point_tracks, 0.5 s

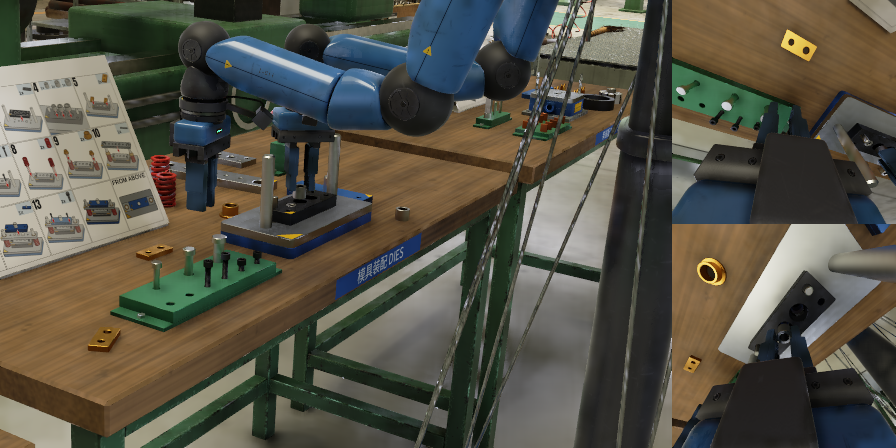R -60 -70 1667, -7 95 30, 95 -4 32, 21. L -199 -35 1473, -7 95 30, 30 -27 92, 19. Base. Camera 529, 7 -95 -30
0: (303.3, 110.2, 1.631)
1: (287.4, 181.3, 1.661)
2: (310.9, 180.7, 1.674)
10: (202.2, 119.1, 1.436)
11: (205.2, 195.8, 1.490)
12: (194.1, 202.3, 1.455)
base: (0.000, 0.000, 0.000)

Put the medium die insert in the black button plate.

0: (303.2, 122.2, 1.637)
1: (293.5, 192.7, 1.670)
2: (304.9, 192.4, 1.676)
10: (202.2, 119.0, 1.436)
11: (205.3, 195.8, 1.490)
12: (194.2, 202.2, 1.455)
